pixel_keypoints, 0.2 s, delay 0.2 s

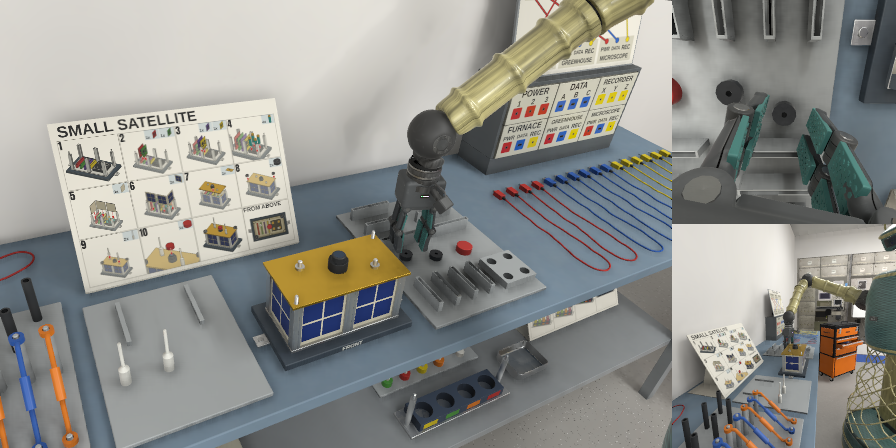R 148 28 1124, -10 81 57, -97 4 -23, 42. Camera 1518, 9 -81 -57

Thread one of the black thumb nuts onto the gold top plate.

R580464515584536515555538515
